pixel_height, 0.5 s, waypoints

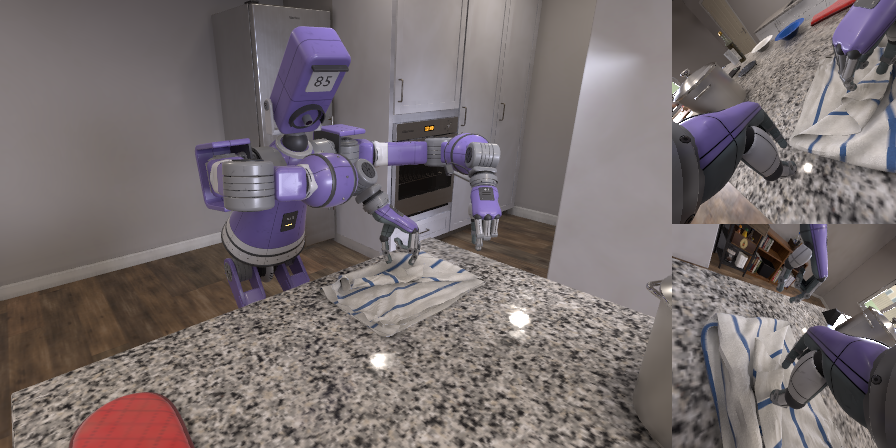R 147 418 888, -3 99 -14, 98 0 -21, 24, tips 15 20 124, 15 74 125, 6 44 74, -10 40 66. L 341 393 923, 0 100 0, 12 0 99, 14, tips 15 -26 124, 15 -67 125, 7 -44 74, -10 -40 66. Camera 476, -1 34 94, 100 2 0

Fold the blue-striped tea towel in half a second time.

R401261044514434513501t500500500i500500500m500500500r500500500 L476241083500500500501t500501499i499500500m500501500r500500500
